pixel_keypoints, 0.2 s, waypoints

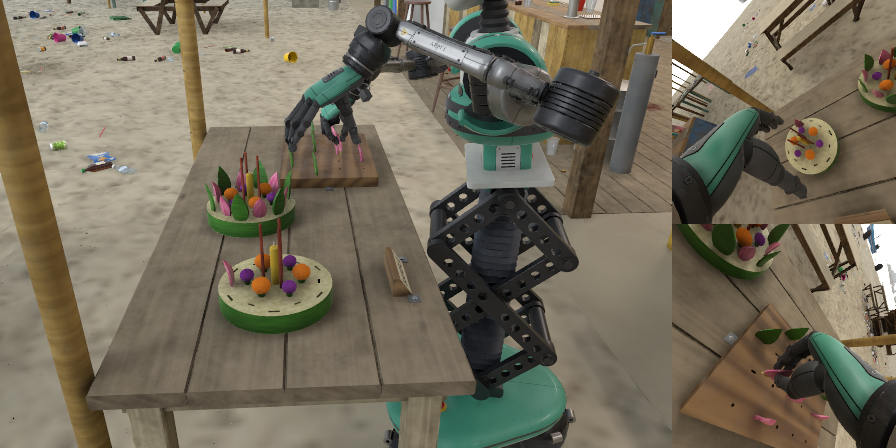R 8 -245 1627, 15 73 67, -98 18 3, 2, tips 15 38 124, 24 54 126, 6 55 125, -10 41 60, -21 40 54. L -21 -152 1033, 0 89 45, 98 -8 16, 96, tips 15 12 123, 21 -106 124, 4 -106 125, -13 -107 122, -28 -104 102. Base. Camera 612, 0 -89 -45

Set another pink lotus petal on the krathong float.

R491290484499347485495348485t501506499i499497499m500498499r500500500l500500500 L487274500 B500500500
